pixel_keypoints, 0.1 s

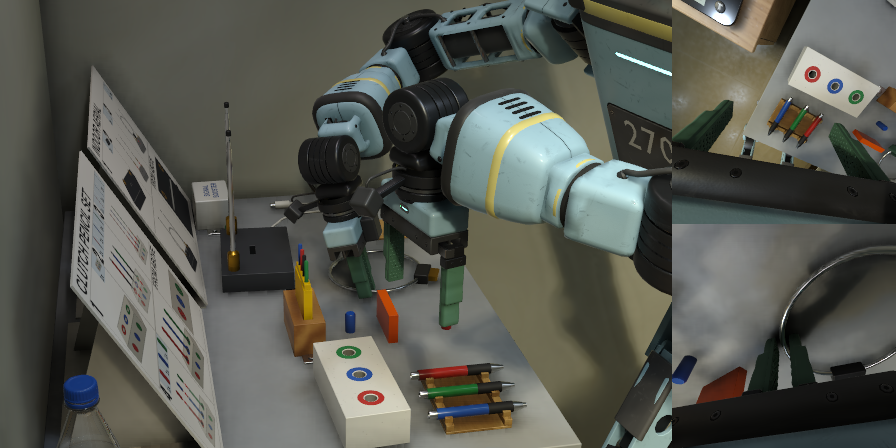R 45 95 1698, 26 90 34, 22 -40 89, 14. L 95 76 1259, 0 91 41, -45 -37 82, 110. Base. Camera 795, 0 -91 -41

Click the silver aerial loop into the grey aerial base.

R508488501527599504529590497 L585452500 B500500500
